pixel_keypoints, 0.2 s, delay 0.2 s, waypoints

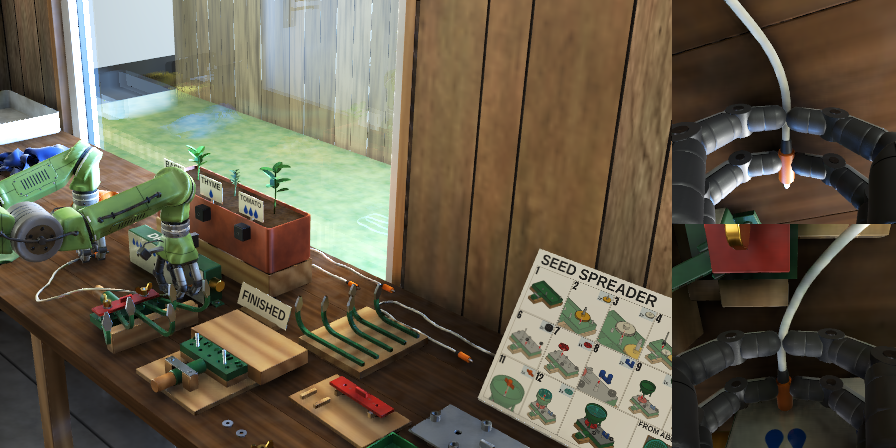R -344 156 2029, -3 92 39, -67 -31 68, 1, tips 19 -9 129, 18 7 129, -18 11 129, -18 -12 129. L -591 85 2240, -3 92 39, -46 -36 81, 0, tips 18 9 130, 18 -7 131, -18 -9 131, -18 13 130. Base. Camera 1798, 2 -92 -40

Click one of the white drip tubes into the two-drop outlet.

R340531499349613492333597506t500480502i500523501m500519501r500482502 L252484500254547504258558496t500510501i500486499m500490500r500505501 B500500500
